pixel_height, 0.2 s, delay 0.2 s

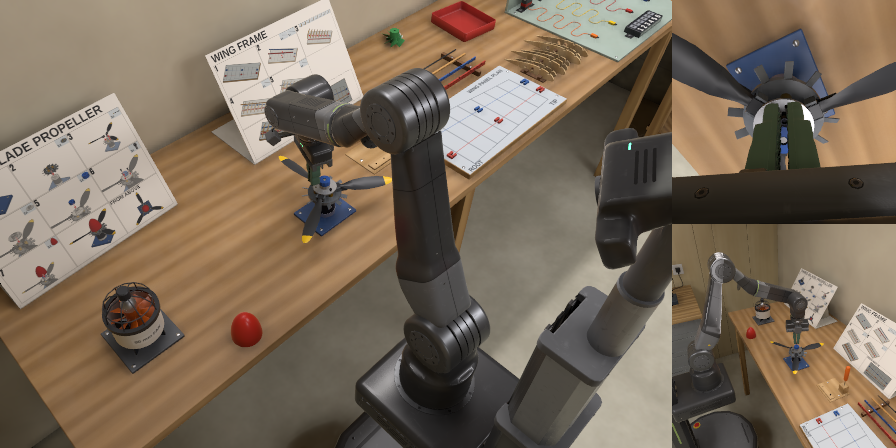R -50 940 983, 0 100 0, -41 0 91, 5. Base. Camera 1068, 0 75 67, 100 0 0

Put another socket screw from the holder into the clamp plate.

R313180116500501500495
